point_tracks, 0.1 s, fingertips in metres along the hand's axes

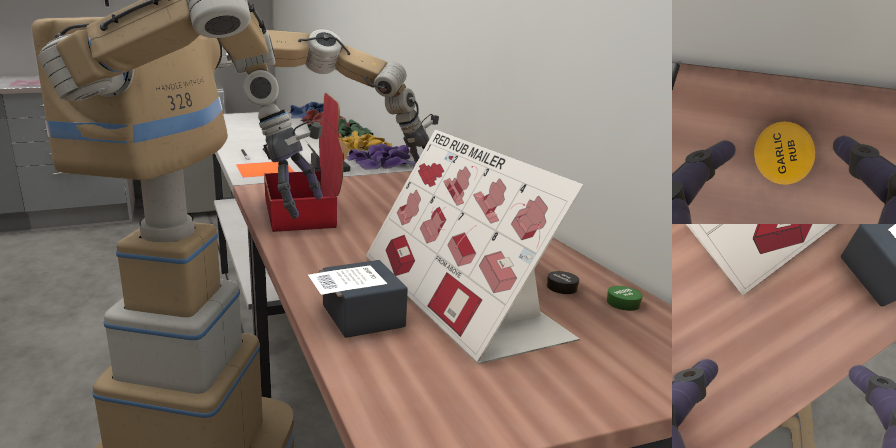R -60 -45 1164, 35 91 21, -35 33 -88, 105, tips 0 -61 146, 0 60 147. L 282 -170 1747, 44 73 52, 45 32 -83, 78, tips 0 47 146, 0 -47 147. Base. Camera 502, 0 -94 -35
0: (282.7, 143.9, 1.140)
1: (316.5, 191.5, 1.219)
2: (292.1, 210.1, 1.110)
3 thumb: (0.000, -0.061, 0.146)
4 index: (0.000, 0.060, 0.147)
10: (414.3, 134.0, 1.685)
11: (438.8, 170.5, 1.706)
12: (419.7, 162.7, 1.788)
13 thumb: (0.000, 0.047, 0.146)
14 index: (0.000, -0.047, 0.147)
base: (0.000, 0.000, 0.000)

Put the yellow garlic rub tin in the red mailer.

0: (282.6, 143.9, 1.139)
1: (316.5, 191.5, 1.219)
2: (292.0, 210.1, 1.109)
10: (412.8, 142.8, 1.699)
11: (435.9, 178.7, 1.719)
12: (422.1, 171.5, 1.792)
13 thumb: (0.000, 0.043, 0.146)
14 index: (0.000, -0.035, 0.147)
